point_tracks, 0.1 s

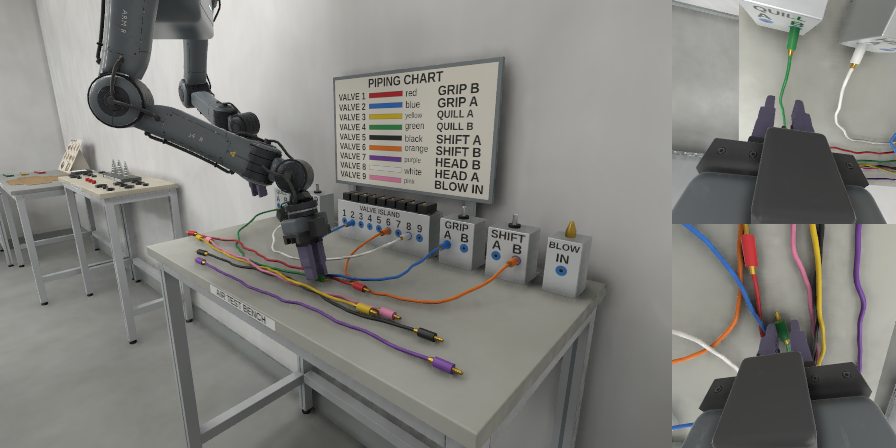R -43 102 852, 21 97 10, -66 21 -72, 20. L -242 -101 1257, 14 93 35, 70 16 -70, 27. Base. Camera 344, -3 -96 -26
0: (302.8, 216.2, 0.841)
1: (321.4, 268.1, 0.867)
2: (308.4, 273.7, 0.838)
10: (250.2, 153.5, 1.215)
11: (262.5, 191.9, 1.241)
12: (254.2, 190.3, 1.273)
base: (0.000, 0.000, 0.000)

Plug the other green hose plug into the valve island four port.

0: (300.5, 217.3, 0.837)
1: (319.3, 269.4, 0.863)
2: (306.1, 275.1, 0.834)
10: (250.1, 153.5, 1.215)
11: (262.4, 191.9, 1.241)
12: (254.1, 190.3, 1.273)
